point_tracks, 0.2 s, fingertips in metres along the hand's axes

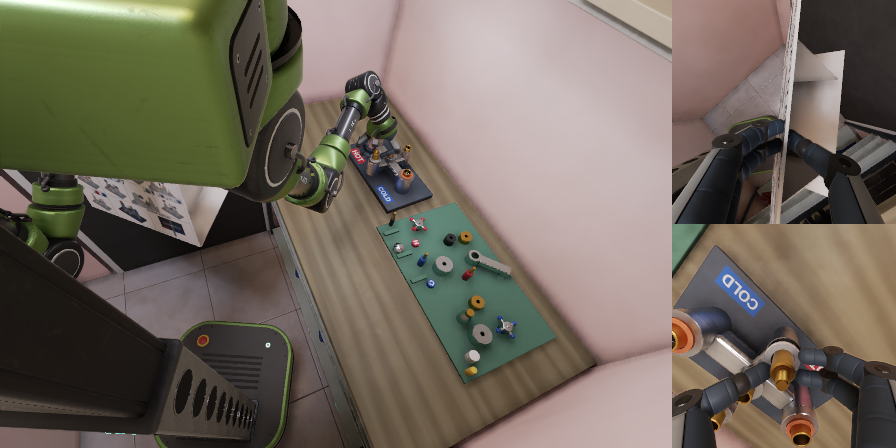R 127 -216 1035, -6 58 81, -97 -24 9, 24, tips 0 -21 129, 12 22 131, -12 18 131. L -563 -189 800, -36 54 76, 35 -67 65, 0, tips 0 7 144, 12 -6 146, -12 -7 146. Base. Camera 1671, 8 -56 -82
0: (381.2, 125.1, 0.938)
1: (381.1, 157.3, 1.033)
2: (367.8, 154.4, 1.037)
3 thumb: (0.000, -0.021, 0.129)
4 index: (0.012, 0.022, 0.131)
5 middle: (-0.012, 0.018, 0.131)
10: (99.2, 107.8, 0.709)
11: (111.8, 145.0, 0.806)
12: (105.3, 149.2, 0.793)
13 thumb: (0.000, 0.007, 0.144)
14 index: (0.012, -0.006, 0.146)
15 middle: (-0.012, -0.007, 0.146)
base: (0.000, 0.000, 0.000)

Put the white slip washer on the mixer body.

0: (380.8, 127.0, 0.943)
1: (378.5, 158.4, 1.039)
2: (369.8, 156.4, 1.042)
3 thumb: (0.000, -0.017, 0.128)
4 index: (0.012, 0.017, 0.129)
5 middle: (-0.012, 0.017, 0.130)
10: (99.0, 107.4, 0.708)
11: (111.7, 144.7, 0.805)
12: (105.2, 148.9, 0.792)
13 thumb: (0.000, -0.019, 0.129)
14 index: (0.012, 0.016, 0.133)
15 middle: (-0.012, 0.015, 0.134)
